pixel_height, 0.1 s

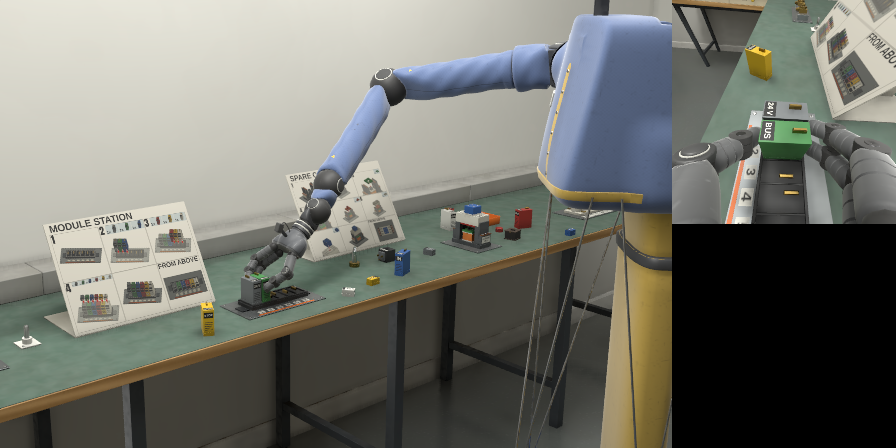R -200 781 2350, -58 65 -48, -65 -1 76, 53, tips 0 -38 175, 15 38 178, -15 38 177. Base. Camera 853, 0 25 97, 100 -1 0

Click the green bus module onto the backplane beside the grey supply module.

R260282068500500500504t500498500i500503500m500503500 B500500500
